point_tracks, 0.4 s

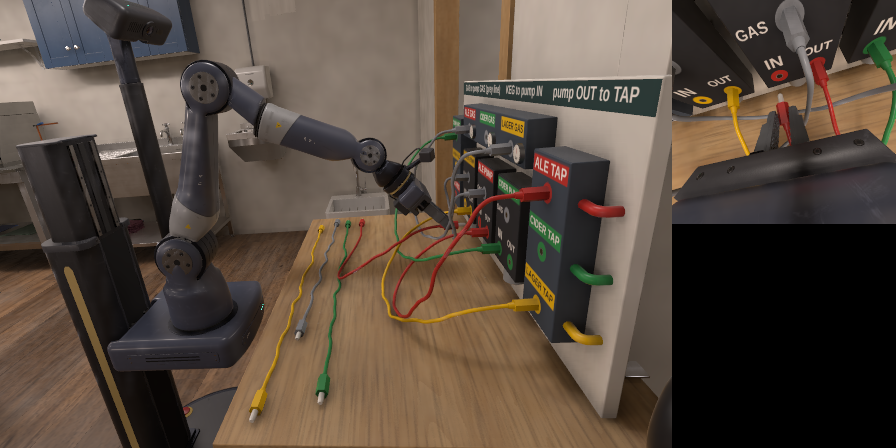R 239 -5 814, 77 62 15, -10 35 -93, 17. Base. Camera 404, -10 -94 -34
0: (403.8, 185.6, 0.796)
1: (443.6, 217.7, 0.831)
2: (446.6, 223.5, 0.797)
base: (0.000, 0.000, 0.000)

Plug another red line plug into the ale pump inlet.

0: (414.4, 183.0, 0.784)
1: (455.0, 216.8, 0.812)
2: (456.9, 220.0, 0.793)
